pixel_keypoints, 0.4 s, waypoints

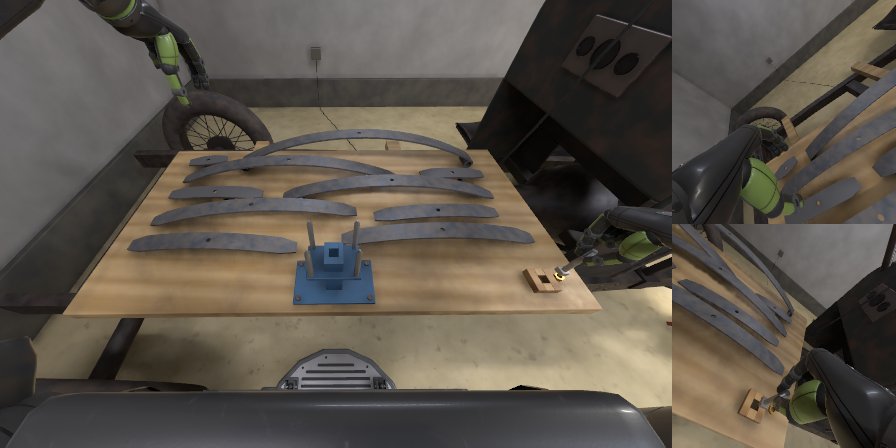R 445 54 396, -1 61 79, 5 -79 61, 0, tips 15 37 124, 16 55 126, 6 45 64, -10 42 57, -22 42 51. L -280 -262 439, 0 62 79, 2 79 -62, 63, tips 15 -8 124, 24 -86 125, 6 -86 125, -10 -40 66, -21 -39 60. Base. Head 0 52. Camera 467, 0 -62 -79

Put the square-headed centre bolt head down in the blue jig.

R868398299776505348767490353t501509497i502491497m500500500r500500500l500500500 L318174500t500500500i499500500m500500500r500500500l500500500 B500500500
